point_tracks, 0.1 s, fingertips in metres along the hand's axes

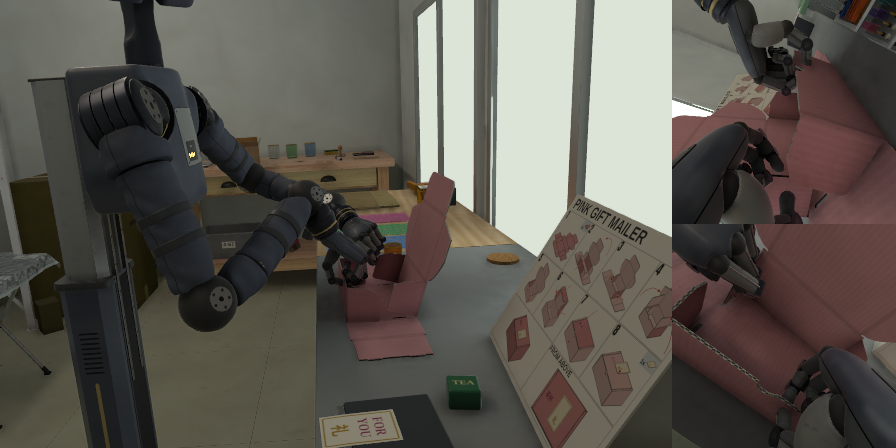R 19 141 1135, -11 97 22, 99 8 13, 0, tips 18 37 105, 20 51 102, 6 45 62, -10 43 55, -22 41 51. L 100 101 1273, 59 80 -8, -5 13 99, 12, tips 17 -29 106, 18 -66 108, 6 -44 78, -10 -41 64, -22 -40 57. Base. Camera 442, -6 -97 -22
0: (350.2, 234.5, 1.109)
1: (339.3, 287.6, 1.134)
2: (348.4, 288.2, 1.137)
3 thumb: (0.018, 0.037, 0.105)
4 index: (0.020, 0.051, 0.102)
5 middle: (0.006, 0.045, 0.062)
6 ring: (-0.010, 0.043, 0.055)
7 little: (-0.022, 0.041, 0.051)
10: (346.9, 225.0, 1.282)
11: (375.4, 265.0, 1.288)
12: (377.1, 264.3, 1.257)
13 thumb: (0.017, -0.029, 0.106)
14 index: (0.018, -0.066, 0.108)
15 middle: (0.006, -0.044, 0.078)
16 ring: (-0.010, -0.041, 0.064)
17 little: (-0.022, -0.040, 0.057)
base: (0.000, 0.000, 0.000)

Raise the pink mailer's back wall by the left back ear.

0: (350.8, 239.3, 1.111)
1: (339.3, 292.3, 1.135)
2: (348.4, 293.0, 1.138)
3 thumb: (0.020, 0.054, 0.096)
4 index: (0.022, 0.042, 0.099)
5 middle: (0.006, 0.046, 0.062)
7 little: (-0.021, 0.041, 0.051)
10: (352.2, 215.8, 1.286)
11: (377.2, 258.1, 1.292)
12: (379.2, 256.8, 1.257)
13 thumb: (0.017, -0.026, 0.106)
14 index: (0.017, -0.069, 0.107)
15 middle: (0.006, -0.045, 0.079)
16 ring: (-0.010, -0.041, 0.066)
17 little: (-0.021, -0.040, 0.059)
